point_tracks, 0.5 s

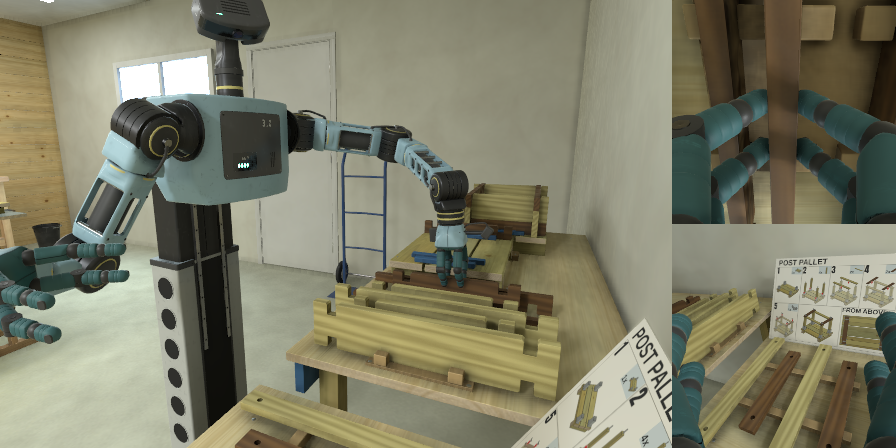R -283 70 454, 100 6 -1, -2 32 -95, 112, tips 19 -66 131, 19 66 131, -19 66 131, -19 -66 131. L 275 130 945, 9 98 16, -45 18 -87, 11, tips 19 13 130, 19 -14 130, -19 -14 130, -19 13 130. Base. Camera 399, -1 -98 -20
0: (-22.5, 279.3, 0.455)
1: (115.1, 261.6, 0.516)
2: (41.7, 317.1, 0.392)
3: (0.019, -0.066, 0.131)
4: (0.019, 0.066, 0.131)
5: (-0.019, 0.066, 0.131)
6: (-0.019, -0.066, 0.131)
10: (450.0, 228.3, 0.926)
11: (451.2, 280.6, 0.931)
12: (453.8, 276.6, 0.958)
13: (0.019, 0.013, 0.130)
14: (0.019, -0.014, 0.130)
15: (-0.019, -0.014, 0.130)
16: (-0.019, 0.013, 0.130)
base: (0.000, 0.000, 0.000)

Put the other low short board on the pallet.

0: (-22.7, 279.5, 0.455)
1: (114.9, 261.8, 0.516)
2: (41.4, 317.2, 0.392)
10: (446.5, 192.8, 0.974)
11: (449.1, 241.5, 0.993)
12: (450.8, 239.0, 1.010)
13: (0.019, -0.015, 0.114)
14: (0.019, 0.026, 0.102)
15: (-0.019, 0.025, 0.102)
16: (-0.019, -0.025, 0.103)
